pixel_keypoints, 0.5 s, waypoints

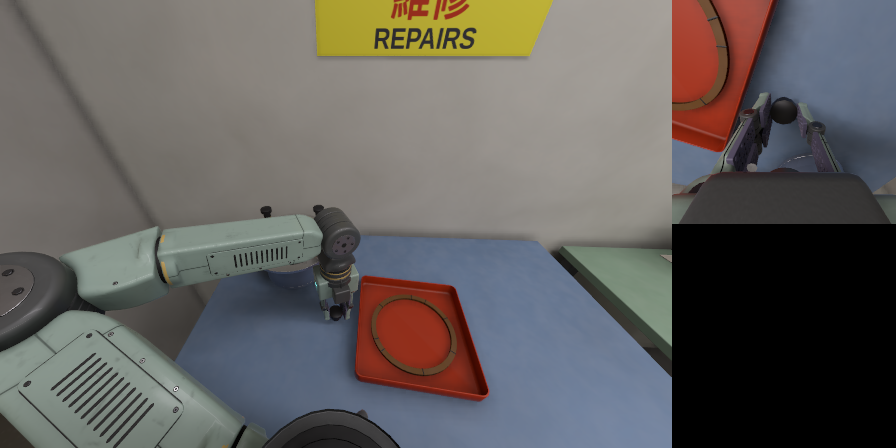R -1 208 542, 0 79 62, -95 19 -24, 32. Base. Camera 560, 0 -79 -61

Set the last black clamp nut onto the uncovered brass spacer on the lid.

R490502328498559370484578336 B500500500
